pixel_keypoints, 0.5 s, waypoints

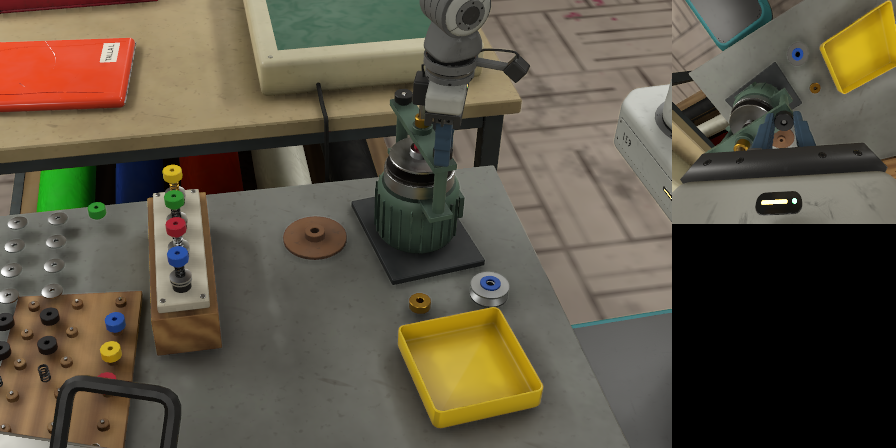R 149 -103 1378, 1 77 64, -21 62 -75, 26. Base. Camera 1020, 0 -77 -64

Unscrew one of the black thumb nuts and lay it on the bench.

R611276500606369505605408496 B500500500
